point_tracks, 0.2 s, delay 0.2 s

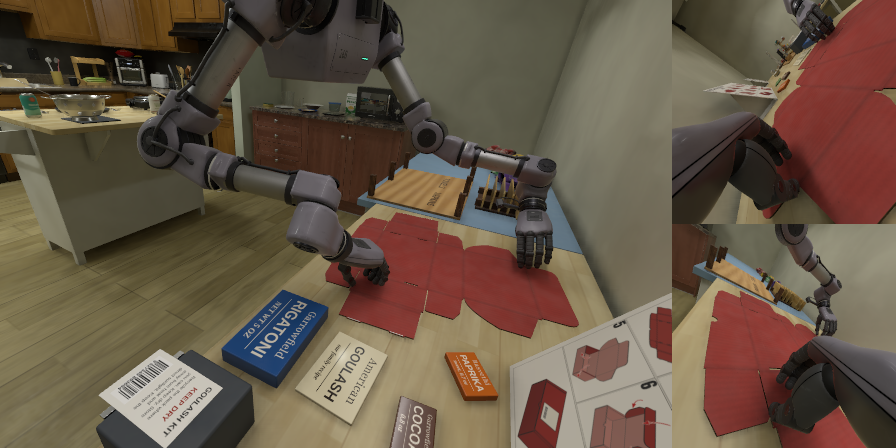R 54 120 679, 7 80 60, 85 -36 38, 26, tips 15 27 124, 22 68 126, 5 69 125, -13 69 122, -33 69 109. L 496 99 799, 2 99 11, 51 -11 85, 27, tips 15 -26 124, 22 -68 126, 5 -68 126, -13 -69 122, -33 -69 109. Base. Camera 1241, 7 -90 -44
0: (357.9, 234.9, 0.607)
1: (350.5, 280.7, 0.670)
2: (367.5, 271.9, 0.688)
3: (0.015, 0.027, 0.124)
4: (0.022, 0.068, 0.126)
5: (0.005, 0.069, 0.125)
6: (-0.013, 0.069, 0.122)
7: (-0.033, 0.069, 0.109)
10: (525.1, 215.1, 0.785)
11: (522.8, 258.5, 0.819)
12: (523.2, 262.3, 0.779)
13: (0.015, -0.026, 0.124)
14: (0.022, -0.068, 0.126)
15: (0.005, -0.068, 0.126)
16: (-0.013, -0.069, 0.122)
17: (-0.033, -0.069, 0.109)
base: (0.000, 0.000, 0.000)

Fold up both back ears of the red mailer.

0: (374.7, 225.5, 0.584)
1: (364.6, 274.3, 0.646)
2: (382.2, 264.3, 0.667)
3: (0.015, 0.025, 0.125)
5: (0.005, 0.068, 0.125)
7: (-0.033, 0.070, 0.109)
10: (529.5, 203.9, 0.777)
11: (525.2, 247.8, 0.814)
12: (525.8, 251.4, 0.773)
13: (0.016, -0.025, 0.124)
15: (0.005, -0.068, 0.125)
